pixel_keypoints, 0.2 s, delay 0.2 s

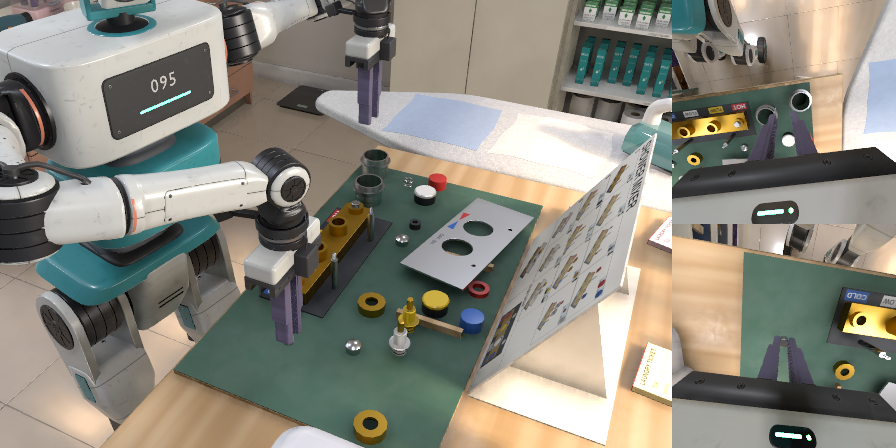R -69 154 986, 0 82 57, 44 -51 74, 14. L 65 -218 1337, 0 82 57, 44 -52 74, 26. Base. Camera 762, 0 -82 -57

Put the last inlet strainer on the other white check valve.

R454476580454577581461566569 L533249500 B500500500
